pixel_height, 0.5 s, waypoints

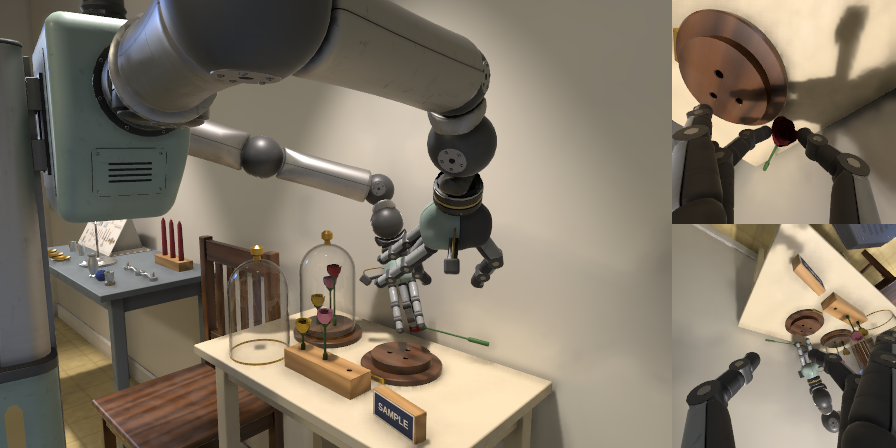R 167 188 696, 11 82 56, -98 0 19, 55, tips 0 -37 145, 23 101 131, 0 36 147, -23 101 131. L 175 392 1076, 24 93 -27, 24 21 95, 28, tips 0 24 144, 23 -85 142, 0 -22 146, -23 -85 142. Base. Camera 465, 0 15 99, 100 1 0

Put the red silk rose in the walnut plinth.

R451276276500500500499t500499500i500502498m500500500r500502498 L414293136500500500485t500494498i500506502m500509497r500506502 B500500500
